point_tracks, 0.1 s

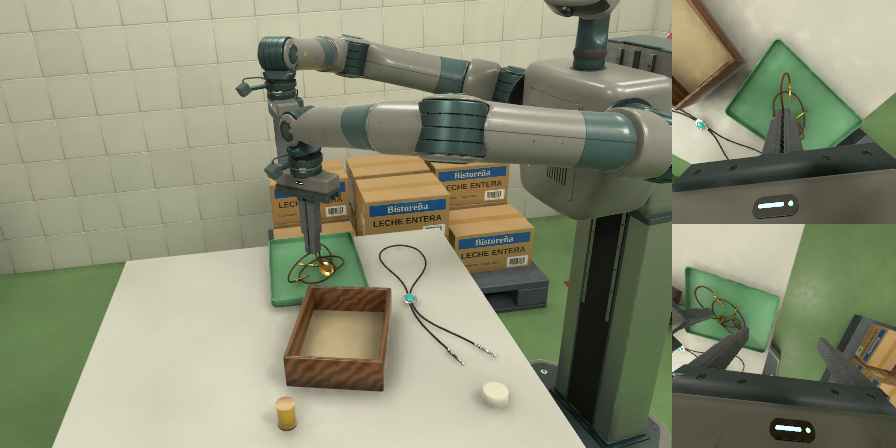R -110 -130 1364, 6 90 43, -27 -40 87, 128. L -48 47 1233, 6 90 43, -83 -20 53, 3. Camera 651, -5 -90 -43
0: (282.8, 116.4, 1.312)
1: (294.5, 177.7, 1.300)
2: (281.5, 157.3, 1.429)
10: (307.3, 192.5, 1.182)
11: (307.6, 244.2, 1.239)
12: (316.2, 246.6, 1.227)

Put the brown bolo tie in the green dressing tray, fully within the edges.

0: (282.9, 116.3, 1.312)
1: (294.5, 177.7, 1.300)
2: (281.6, 157.2, 1.429)
10: (308.2, 207.7, 1.190)
11: (308.8, 258.5, 1.247)
12: (316.5, 260.6, 1.237)
